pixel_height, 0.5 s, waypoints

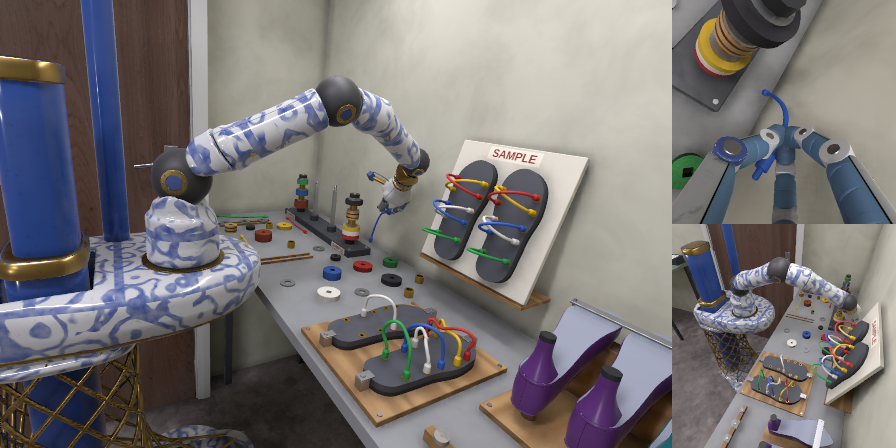R 189 291 1155, -12 71 70, 78 -36 51, 0, tips 0 -6 148, 3 3 147, -6 5 148. Base. Camera 451, 3 29 96, 100 -9 0

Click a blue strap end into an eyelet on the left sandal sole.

R391202191493485492562t500538468i460476452m543474450 B500500500
